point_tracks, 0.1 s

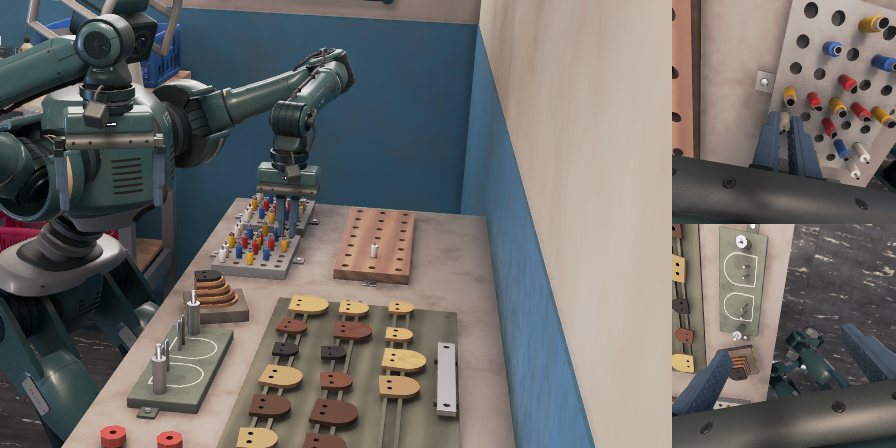R -300 -35 1234, -4 94 33, -96 5 -28, 110. L -91 10 1714, -5 94 34, -99 -8 8, 10. Base. Camera 640, 4 -94 -33
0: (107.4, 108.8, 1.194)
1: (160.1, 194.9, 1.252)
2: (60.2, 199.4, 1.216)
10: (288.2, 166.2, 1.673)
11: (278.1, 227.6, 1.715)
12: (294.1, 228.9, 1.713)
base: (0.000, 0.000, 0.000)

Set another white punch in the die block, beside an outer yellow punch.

0: (107.6, 109.0, 1.194)
1: (160.3, 195.1, 1.252)
2: (60.4, 199.6, 1.216)
10: (288.1, 168.8, 1.675)
11: (278.8, 230.1, 1.717)
12: (293.2, 231.3, 1.715)
